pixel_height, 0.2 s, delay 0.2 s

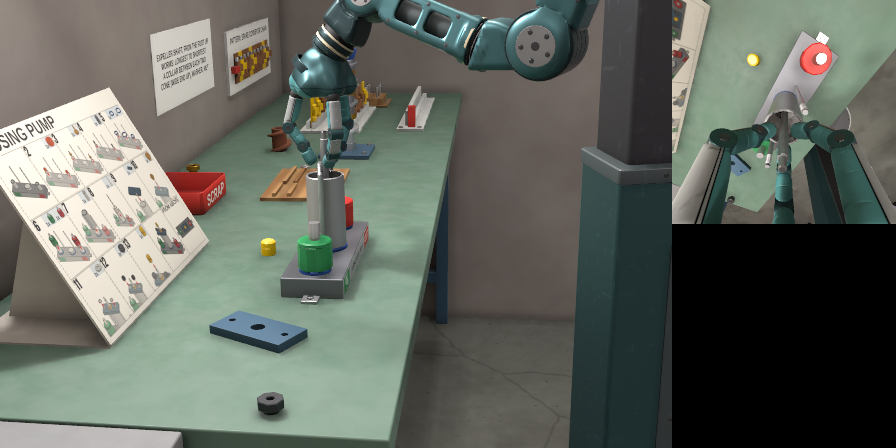R -27 303 1342, -2 100 -2, 99 2 -17, 21, tips 0 -19 152, 16 9 152, -16 9 152. Base. Camera 477, -1 29 96, 100 3 0

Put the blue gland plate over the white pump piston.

R323149183500500500510t500493500i507504500m494504500 B500500500
